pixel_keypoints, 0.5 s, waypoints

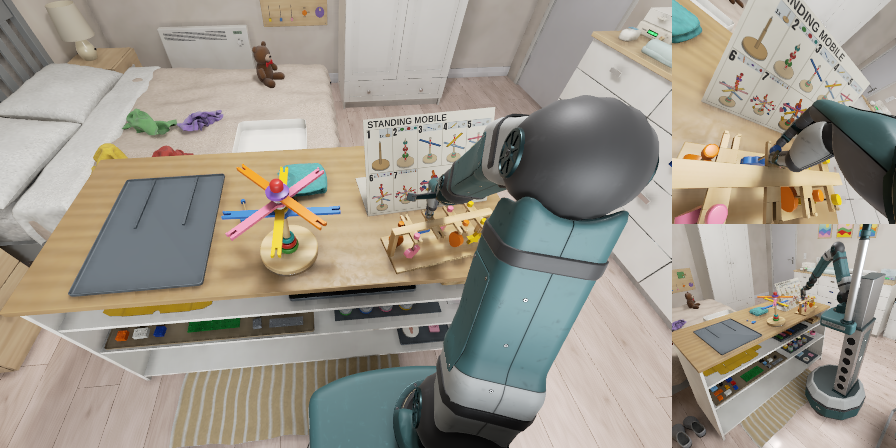R 258 -39 830, 1 62 78, 22 -76 61, 3, tips 15 33 125, 16 59 126, 7 44 68. Base. Head -5 50. Camera 1525, 0 -64 -77

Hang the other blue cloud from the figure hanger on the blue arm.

R601421508590471510590466504t501506499i501494498m500500500 B500500500 E500500
